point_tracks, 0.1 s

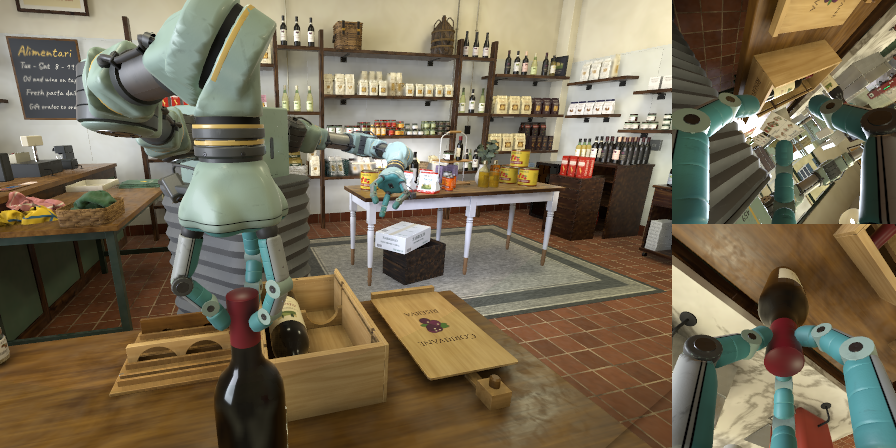R -91 86 351, 0 96 27, 89 -12 44, 23, tips 0 -20 146, 17 10 147, -16 9 146. L 146 -53 1061, -29 75 -59, 87 -6 -50, 50, tips 0 33 147, 28 -17 146, -28 -16 147. Base. Camera 1282, 0 -96 -27
0: (233.2, 190.3, 0.318)
1: (220.5, 315.2, 0.341)
2: (263.9, 305.2, 0.360)
3: (0.000, -0.020, 0.146)
4: (0.017, 0.010, 0.147)
5: (-0.016, 0.009, 0.146)
10: (391.6, 177.9, 1.132)
11: (394.8, 204.2, 1.044)
12: (373.1, 206.1, 1.078)
13: (0.000, 0.033, 0.147)
14: (0.028, -0.017, 0.146)
15: (-0.028, -0.016, 0.147)
base: (0.000, 0.000, 0.000)

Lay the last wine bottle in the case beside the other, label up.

0: (232.6, 185.9, 0.318)
1: (228.1, 306.5, 0.350)
2: (256.9, 305.6, 0.351)
3: (0.000, 0.006, 0.130)
4: (-0.019, -0.011, 0.118)
5: (0.017, -0.008, 0.119)
10: (391.5, 177.9, 1.133)
11: (394.8, 204.1, 1.044)
12: (373.0, 206.0, 1.079)
